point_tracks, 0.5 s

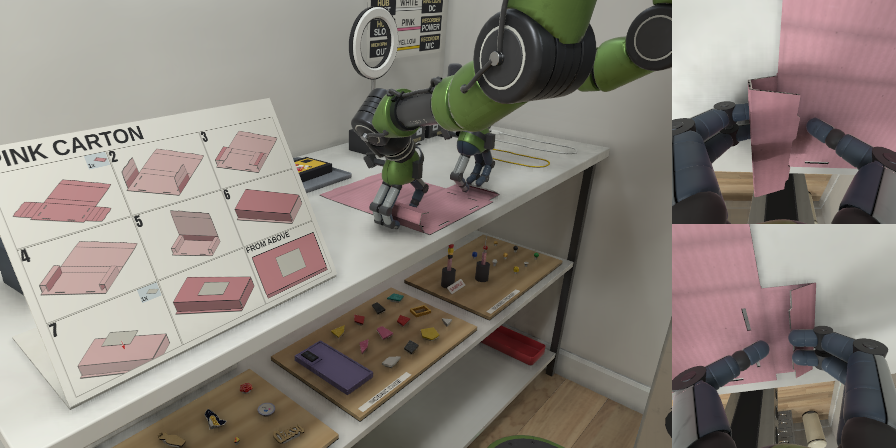R 301 -80 1218, 5 89 45, 69 -35 63, 20, tips 0 -23 130, 12 13 127, -12 15 127. L 127 -4 1073, 2 90 43, 69 -33 64, 44, tips 0 31 128, 12 -30 130, -12 -30 130. Base. Camera 429, 0 -92 -40
0: (473.3, 135.7, 1.164)
1: (464.8, 190.2, 1.206)
2: (474.5, 184.6, 1.231)
3: (0.000, -0.023, 0.130)
4: (0.012, 0.013, 0.127)
5: (-0.012, 0.015, 0.127)
10: (401.5, 163.2, 1.021)
11: (409.5, 215.9, 1.093)
12: (389.5, 226.4, 1.052)
13: (0.000, 0.031, 0.128)
14: (0.012, -0.030, 0.130)
15: (-0.012, -0.030, 0.130)
base: (0.000, 0.000, 0.000)

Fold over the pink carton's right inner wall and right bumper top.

0: (474.0, 139.5, 1.172)
1: (461.5, 194.7, 1.202)
2: (473.2, 189.9, 1.235)
3: (0.000, -0.024, 0.130)
4: (0.012, 0.022, 0.131)
5: (-0.012, 0.024, 0.132)
10: (402.9, 169.4, 1.029)
11: (411.8, 221.6, 1.104)
12: (387.2, 233.5, 1.051)
13: (0.000, 0.047, 0.135)
